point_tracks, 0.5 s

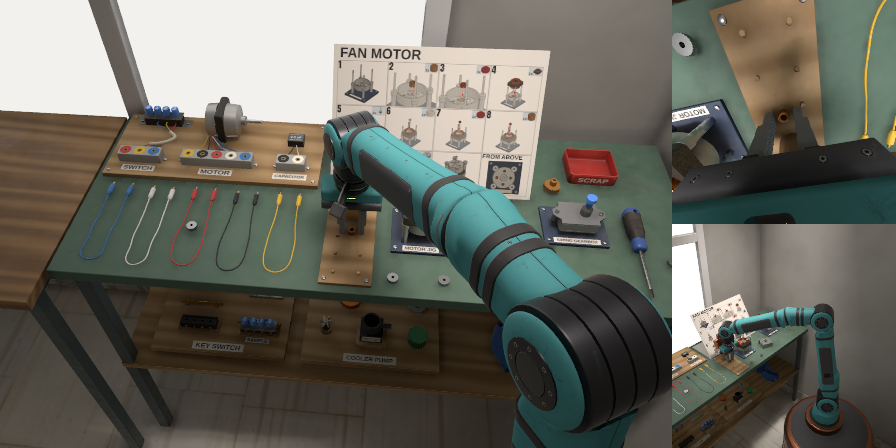R 31 6 1140, 1 66 75, -100 -6 7, 26. Camera 882, -1 -67 -75
0: (351.4, 182.5, 1.050)
1: (362.5, 226.8, 1.138)
2: (339.1, 225.4, 1.142)

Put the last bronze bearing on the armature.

0: (351.4, 182.0, 1.050)
1: (355.9, 226.0, 1.139)
2: (345.7, 225.4, 1.140)
